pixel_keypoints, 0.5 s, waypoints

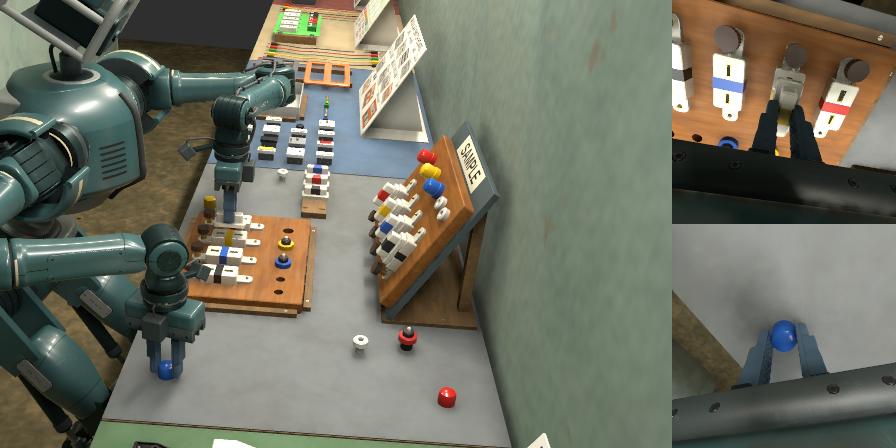R -264 221 1213, -8 88 46, 96 20 -21, 26. L -208 -21 1532, -8 88 46, 2 -46 89, 14. Base. Camera 1595, 8 -88 -46

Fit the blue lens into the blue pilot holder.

R329614500324707498336712502 L395403503395483499394491507 B500500500
